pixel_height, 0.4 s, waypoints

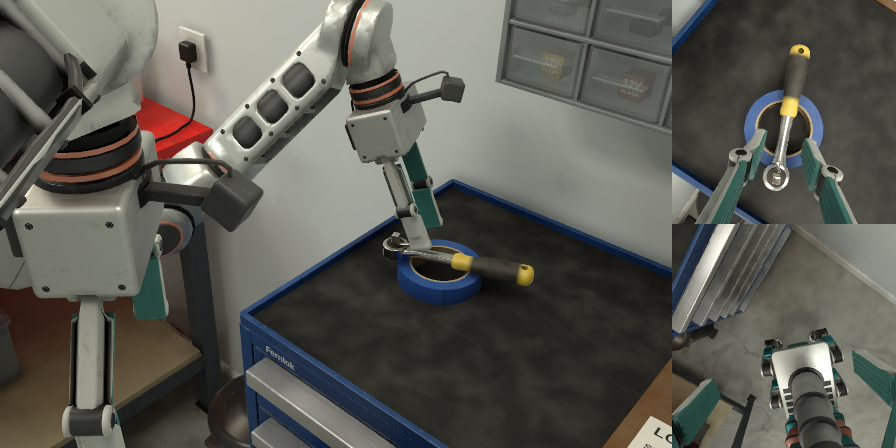R -142 384 372, 0 100 0, 4 0 -100, 144. L 115 524 793, 35 93 -13, -37 1 -93, 44. Camera 603, 0 55 84, 100 0 0

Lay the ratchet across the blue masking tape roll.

R133386220500500500501 L400189125500500500526
